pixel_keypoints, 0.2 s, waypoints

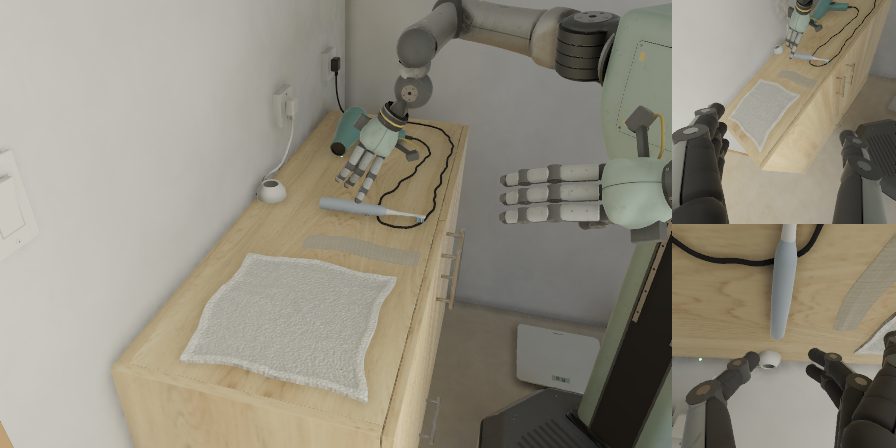R 34 -112 1209, -51 67 54, -13 56 -82, 56, tips 0 -38 145, 23 103 128, 0 36 146, -23 33 147. L 272 -17 682, -53 14 84, 84 19 50, 126, tips 0 76 145, 23 -74 147, 0 -74 147, -23 -74 147. Camera 655, 0 -85 -53

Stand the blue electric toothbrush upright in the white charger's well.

R543363500517411503513438499t500499500i500500500m500500500r500501500 L812452500751495500676460500
